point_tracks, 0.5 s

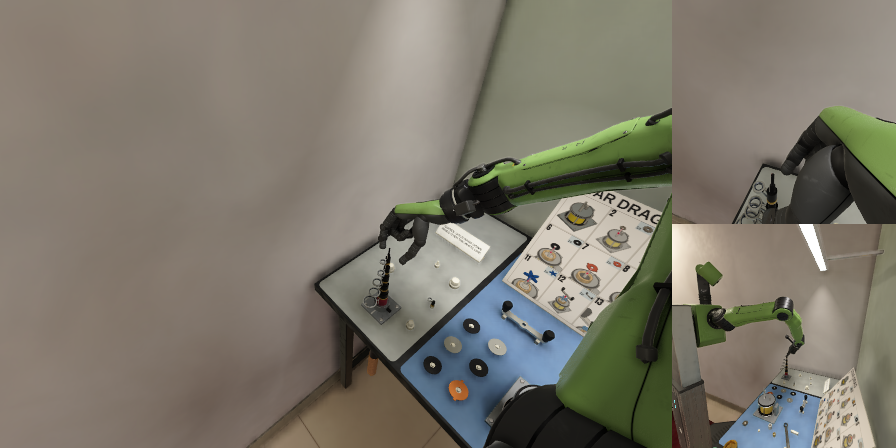R 117 54 665, -35 85 38, -66 -52 55, 23, tips 15 20 124, 15 73 125, 7 44 74, -10 40 66. Base. Head -27 44. Camera 710, -2 -71 -70
0: (419.4, 197.6, 0.619)
1: (400.8, 255.8, 0.653)
2: (384.7, 243.8, 0.677)
3: (0.015, 0.020, 0.124)
4: (0.015, 0.073, 0.125)
5: (0.007, 0.044, 0.074)
6: (-0.010, 0.040, 0.066)
base: (0.000, 0.000, 0.000)
head: (-0.479, 0.766)

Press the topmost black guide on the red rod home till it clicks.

0: (420.2, 196.4, 0.620)
1: (399.9, 253.5, 0.656)
2: (386.1, 243.0, 0.677)
3: (0.015, 0.024, 0.124)
4: (0.015, 0.069, 0.125)
6: (-0.010, 0.040, 0.065)
